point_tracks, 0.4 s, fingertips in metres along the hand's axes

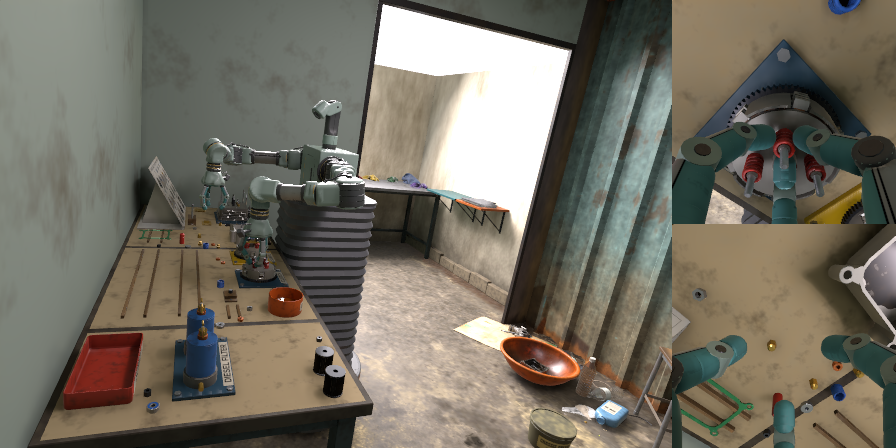R -530 -79 1743, -13 96 24, 58 27 -77, 63, tips 0 -40 147, 34 20 147, -34 20 147. L -266 123 1350, -13 96 24, -99 -11 -10, 16, tips 0 17 146, 14 -8 146, -14 -7 146. Base. Camera 550, 13 -96 -24
0: (212.2, 176.6, 1.714)
1: (207.3, 202.2, 1.775)
2: (214.0, 206.8, 1.711)
3 thumb: (0.000, -0.040, 0.147)
4 index: (0.034, 0.020, 0.147)
5 middle: (-0.034, 0.020, 0.147)
10: (257.4, 225.3, 1.321)
11: (248.8, 259.6, 1.348)
12: (259.9, 260.7, 1.352)
13 thumb: (0.000, 0.017, 0.146)
14 index: (0.014, -0.008, 0.146)
15 middle: (-0.014, -0.007, 0.146)
base: (0.000, 0.000, 0.000)

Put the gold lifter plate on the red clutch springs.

0: (200.3, 171.4, 1.794)
1: (196.9, 196.1, 1.857)
2: (201.2, 200.2, 1.789)
3 thumb: (0.000, -0.039, 0.147)
4 index: (0.034, 0.020, 0.146)
10: (258.7, 209.5, 1.312)
11: (249.1, 244.3, 1.340)
12: (262.1, 245.7, 1.343)
13 thumb: (0.000, 0.019, 0.146)
14 index: (0.017, -0.010, 0.146)
15 middle: (-0.017, -0.009, 0.146)
